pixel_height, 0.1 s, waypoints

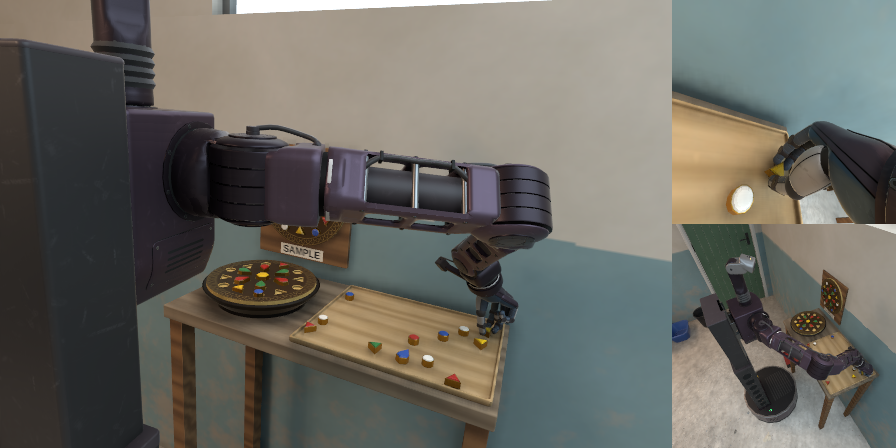R 342 401 773, 0 100 0, 85 0 53, 13, tips 13 26 105, 20 51 106, 5 53 105, -8 33 55, -18 32 50. Base. Camera 422, 2 25 97, 100 -7 0

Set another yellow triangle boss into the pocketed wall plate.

R487327021500500500496t500501500i500498500m500497500r501500500l500500500 B500500500
